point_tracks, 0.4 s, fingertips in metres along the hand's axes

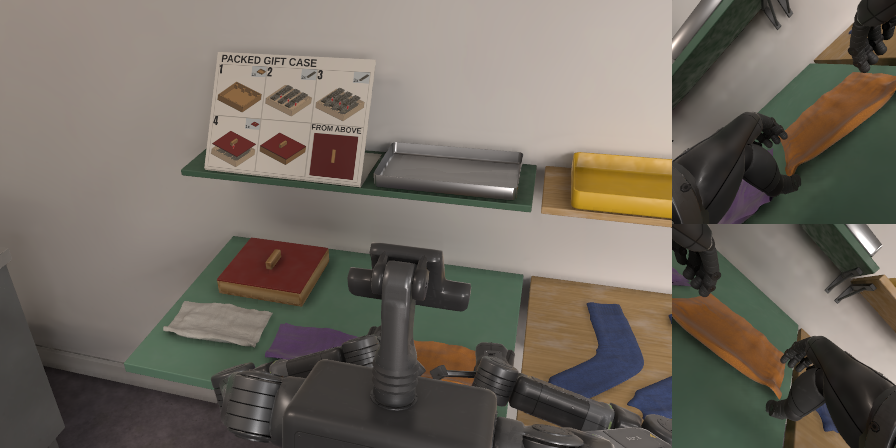R 316 327 1368, 15 65 75, 18 -76 62, 62, tips 15 7 124, 21 84 126, 4 84 125, -13 84 122, -28 86 109. L 132 303 1425, 14 65 75, -37 74 -56, 59, tips 15 -10 124, 21 -83 126, 4 -84 125, -13 -84 122, -28 -86 109. Base. Camera 1788, -5 -86 -50
0: (485.3, 348.6, 1.278)
1: (483.1, 394.6, 1.343)
2: (484.3, 359.6, 1.394)
3 thumb: (0.015, 0.007, 0.124)
4 index: (0.021, 0.084, 0.126)
5 middle: (0.004, 0.084, 0.125)
6 ring: (-0.013, 0.084, 0.122)
7 little: (-0.028, 0.086, 0.109)
10: (390.3, 331.8, 1.335)
11: (388.7, 375.4, 1.403)
12: (400.1, 344.9, 1.447)
13 thumb: (0.015, -0.010, 0.124)
14 index: (0.021, -0.083, 0.126)
15 middle: (0.004, -0.084, 0.125)
16 ring: (-0.013, -0.084, 0.122)
17 little: (-0.028, -0.086, 0.109)
base: (0.000, 0.000, 0.000)

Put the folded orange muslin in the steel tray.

0: (487.4, 335.7, 1.275)
1: (484.4, 386.1, 1.330)
2: (485.5, 353.8, 1.386)
3 thumb: (0.015, 0.010, 0.124)
10: (390.5, 319.9, 1.332)
11: (387.8, 367.9, 1.390)
12: (399.6, 339.0, 1.440)
13 thumb: (0.015, -0.009, 0.124)
14 index: (0.021, -0.084, 0.126)
16 ring: (-0.012, -0.084, 0.122)
17 little: (-0.027, -0.086, 0.109)
